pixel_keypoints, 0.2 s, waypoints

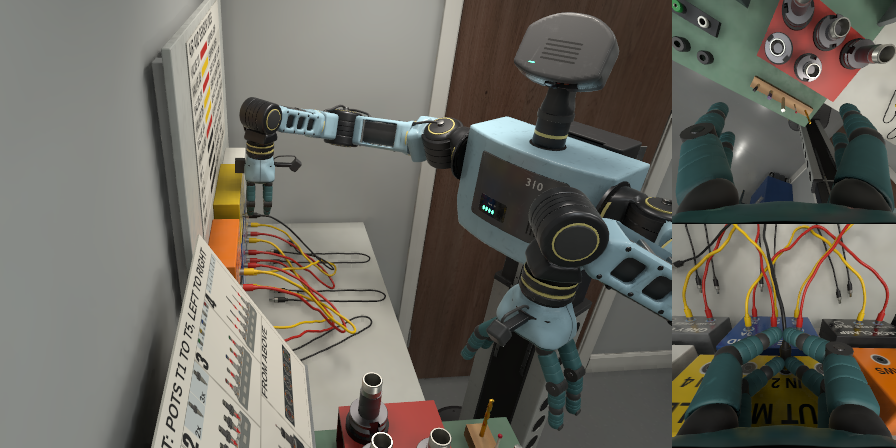R -178 -34 1153, -10 87 48, 16 49 -86, 0, tips 19 -9 130, 19 6 129, -19 8 129, -19 -7 129. L 232 193 638, -5 87 50, -60 -42 68, 112, tips 19 66 131, 19 -66 131, -19 -66 131, -19 66 131. Base. Camera 1646, 5 -87 -49

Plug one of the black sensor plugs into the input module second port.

R424404501423470510423484492t500489501i500514502m500513502r500487502 L704614500 B500500500
